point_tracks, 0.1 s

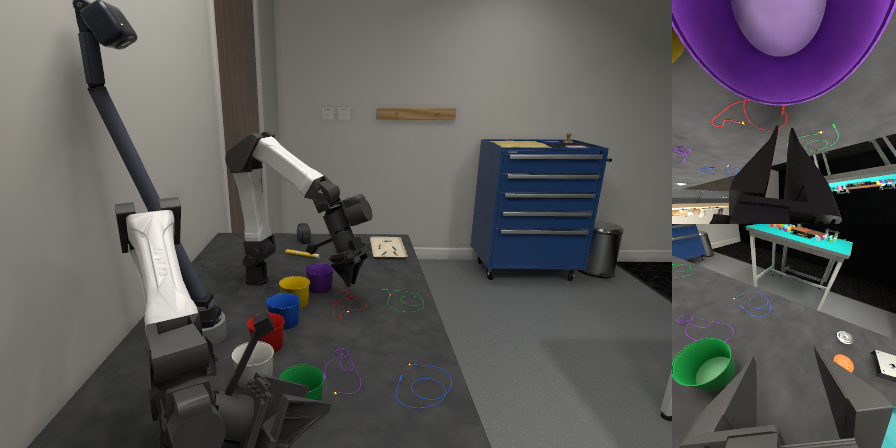R -36 256 641, 85 34 41, 45 -4 -89, 75. L 37 156 1176, 37 93 8, 71 -34 61, 16. Camera 557, 0 -95 -31
0: (234.3, 381.0, 0.592)
1: (298.7, 386.9, 0.684)
2: (324.4, 407.6, 0.599)
10: (332.3, 239.6, 1.166)
11: (353.3, 277.7, 1.186)
12: (344.1, 283.3, 1.165)

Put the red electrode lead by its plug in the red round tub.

0: (234.3, 380.9, 0.592)
1: (298.7, 386.8, 0.684)
2: (324.5, 407.6, 0.599)
10: (332.5, 240.2, 1.166)
11: (353.3, 278.3, 1.187)
12: (344.1, 283.9, 1.165)
